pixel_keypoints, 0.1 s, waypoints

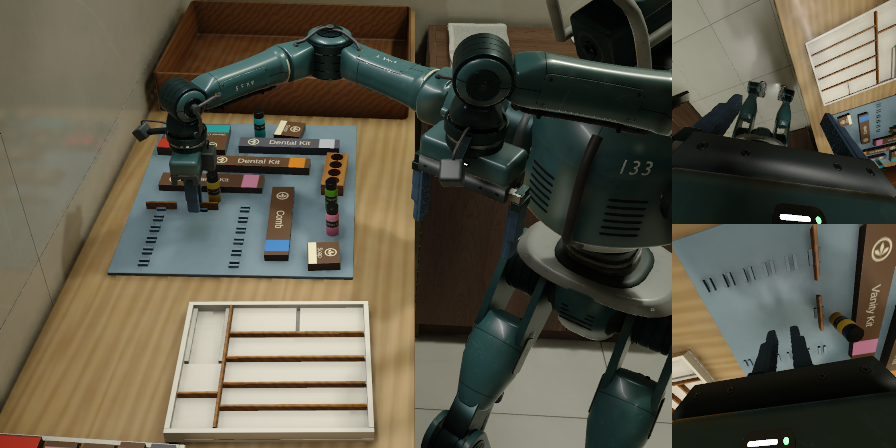R -255 -42 1475, -1 78 62, 3 -62 78, 19. L 153 4 973, 0 78 62, -80 -37 47, 110. Base. Camera 956, 0 -78 -62

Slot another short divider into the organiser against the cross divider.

R352359529357450528361432528 L636378500 B500500500
